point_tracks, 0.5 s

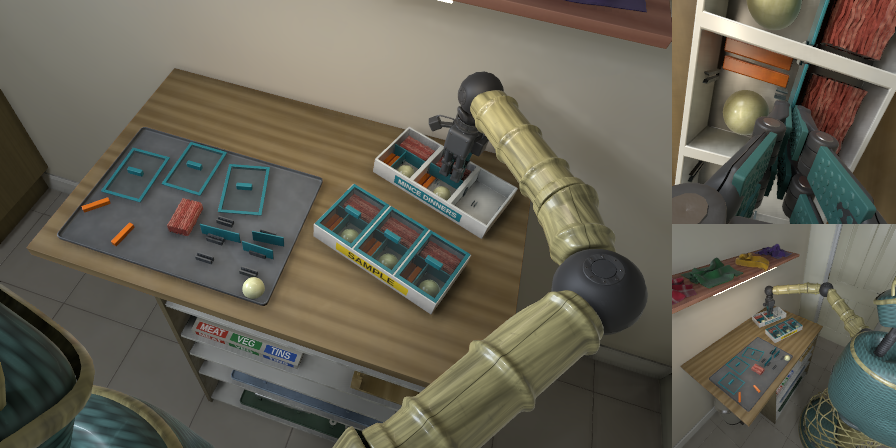R 275 -125 1204, -6 58 81, 62 -62 49, 2. Base. Camera 954, 5 -58 -82
0: (464.8, 133.2, 1.106)
1: (448.9, 172.6, 1.198)
2: (453.6, 167.3, 1.209)
base: (0.000, 0.000, 0.000)

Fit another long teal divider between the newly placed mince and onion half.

0: (463.2, 137.6, 1.117)
1: (447.7, 176.1, 1.210)
2: (452.0, 171.3, 1.220)
